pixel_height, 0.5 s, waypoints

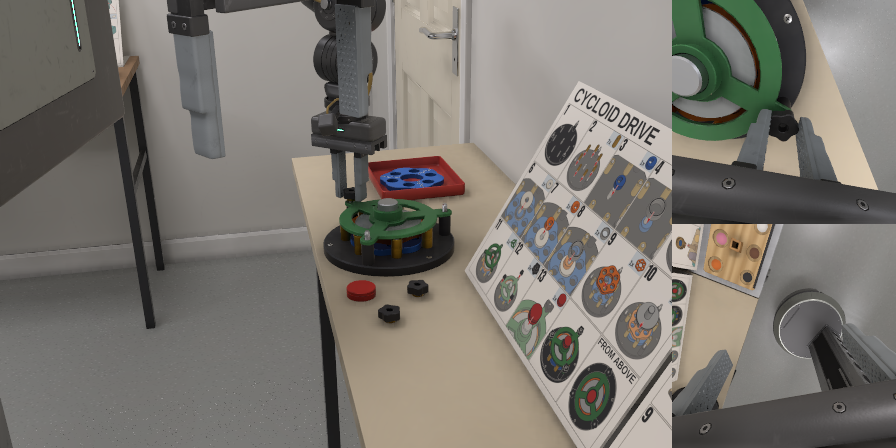R -39 133 506, 0 100 0, -74 0 -68, 110. L 3 442 1195, 0 100 0, -83 0 56, 26. Base. Camera 511, -2 38 92, 100 5 0

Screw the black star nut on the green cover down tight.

R285115378 L350190070500500500513 B500500500
